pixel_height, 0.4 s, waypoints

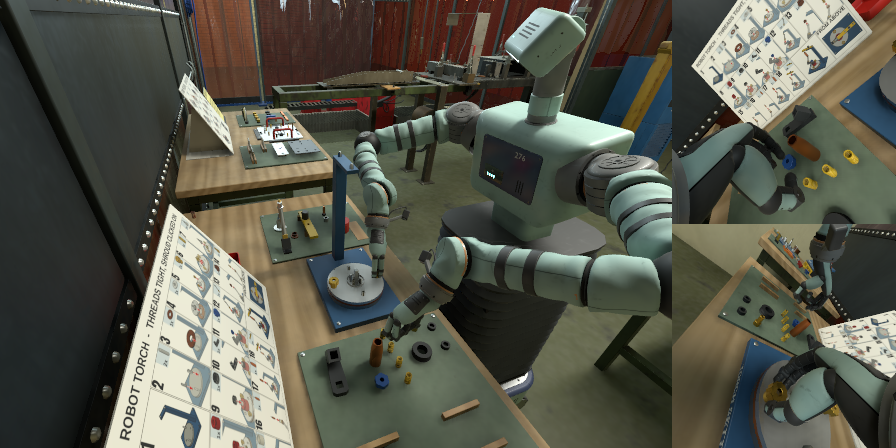R 120 564 640, 1 100 0, -17 0 -99, 22, tips 13 22 104, 20 56 105, 6 56 105. L 142 539 410, 0 100 0, 87 0 50, 12, tips 14 -22 90, 14 -56 91, 5 -37 62. Base. Camera 624, 1 55 84, 100 -1 0

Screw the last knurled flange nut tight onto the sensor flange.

R376269059500535500481t503523492i498490497m499490496 L400334085500500500501t500500500i500500500m500501500 B500500500
